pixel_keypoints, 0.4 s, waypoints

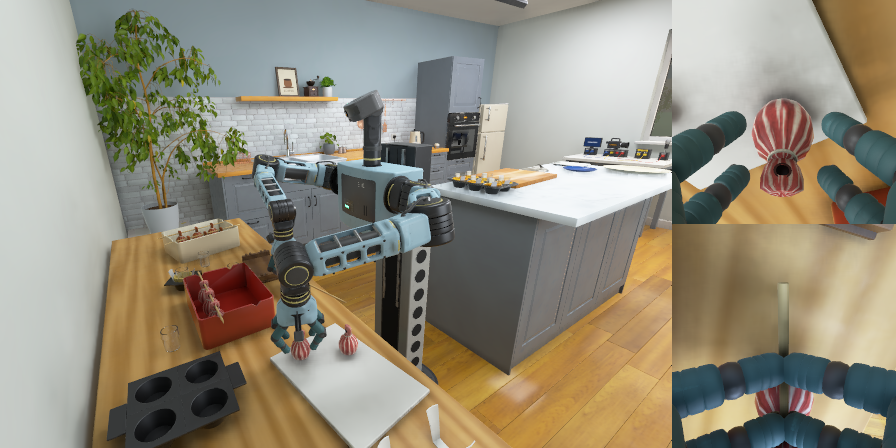R -156 170 1043, 4 95 30, 70 -24 67, 0, tips 19 -6 109, 19 6 108, -19 6 109, -19 -6 109. L -82 259 725, -1 84 55, -99 7 -13, 43, tips 19 29 130, 19 -30 131, -19 -29 131, -19 29 131. Base. Camera 540, -2 -95 -32

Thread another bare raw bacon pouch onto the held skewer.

R448525500t500509492i500486488m500486488r500513489 L461630525453685526475682521t500493500i500507500m500507500r500493500 B500500500
